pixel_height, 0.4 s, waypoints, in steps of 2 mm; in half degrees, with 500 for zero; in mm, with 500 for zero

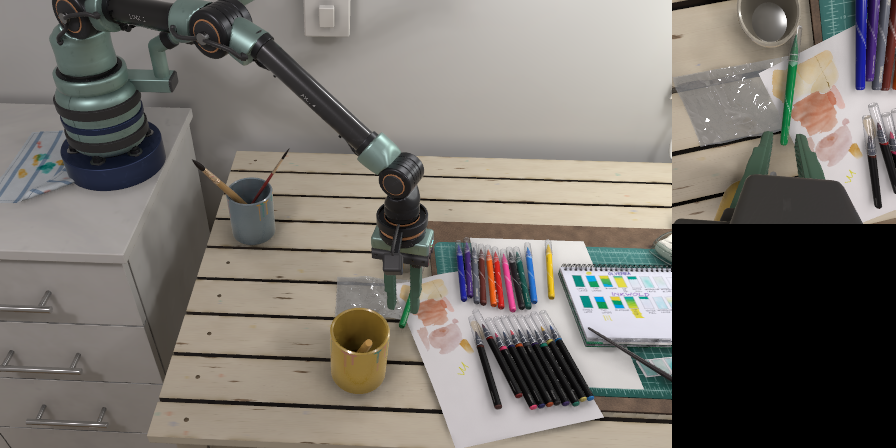R 104 671 589, 8 100 -5, 94 -9 -32, 24. Camera 1462, 0 66 75, 100 0 0

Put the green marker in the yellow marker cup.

R402314381502501503500
